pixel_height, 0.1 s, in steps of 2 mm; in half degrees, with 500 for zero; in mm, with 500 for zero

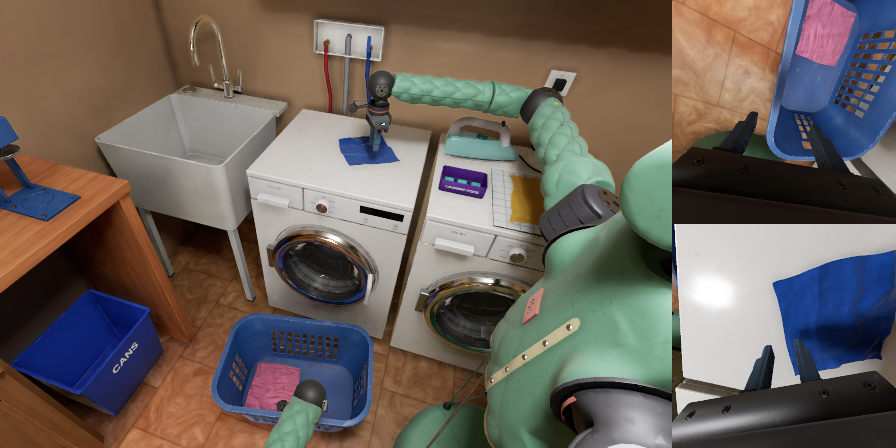R 156 616 1089, 0 100 0, -22 0 98, 29. L -29 1160 402, 4 98 19, 11 -20 97, 71. Camera 1549, 2 68 74, 100 -3 0

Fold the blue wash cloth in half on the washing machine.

R372151451500501500500 L313408195500500500500
